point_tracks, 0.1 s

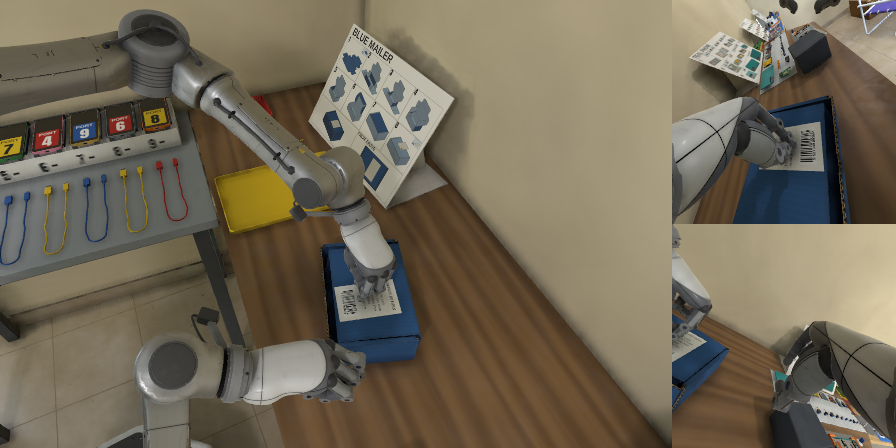R 6 220 626, 50 55 67, 86 -40 -32, 14, tips 16 29 123, 18 73 123, 7 47 80, -11 43 71. L 53 123 844, 1 67 74, -58 -60 55, 0, tips 19 -54 130, 28 -56 136, 5 -41 128, -11 -47 60. Base. Camera 795, -1 -68 -74
0: (290.5, 351.0, 0.546)
1: (328.9, 385.5, 0.632)
2: (350.3, 378.5, 0.621)
3: (0.016, 0.029, 0.123)
4: (0.018, 0.073, 0.123)
5: (0.007, 0.047, 0.080)
6: (-0.011, 0.043, 0.071)
10: (366.1, 248.2, 0.756)
11: (360.0, 285.3, 0.850)
12: (366.6, 292.6, 0.839)
13: (0.019, -0.054, 0.130)
14: (0.028, -0.056, 0.136)
15: (0.005, -0.041, 0.128)
16: (-0.011, -0.047, 0.060)
base: (0.000, 0.000, 0.000)

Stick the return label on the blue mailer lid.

0: (290.9, 351.3, 0.546)
1: (329.1, 385.8, 0.632)
2: (350.5, 378.8, 0.621)
3: (0.016, 0.029, 0.122)
4: (0.018, 0.072, 0.123)
5: (0.007, 0.047, 0.079)
6: (-0.011, 0.043, 0.070)
10: (365.3, 250.0, 0.758)
11: (358.9, 286.6, 0.852)
12: (365.4, 294.0, 0.841)
13: (0.022, -0.078, 0.116)
14: (0.021, -0.036, 0.126)
15: (0.005, -0.039, 0.127)
16: (-0.011, -0.046, 0.061)
